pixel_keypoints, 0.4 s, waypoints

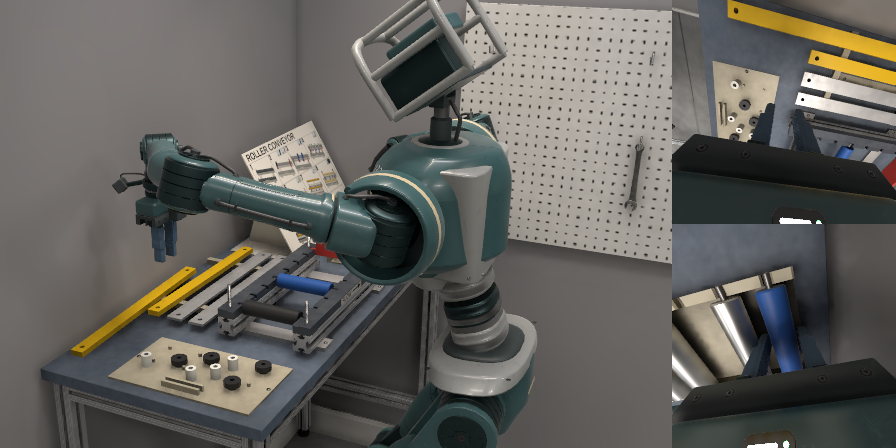R 174 -14 2267, 0 94 34, 41 -31 86, 38. L -336 57 1588, -2 94 34, 41 -30 86, 26. Base. Camera 1586, 1 -94 -34

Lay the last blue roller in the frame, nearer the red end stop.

R562430500559493507562490493 L326455500 B500500500
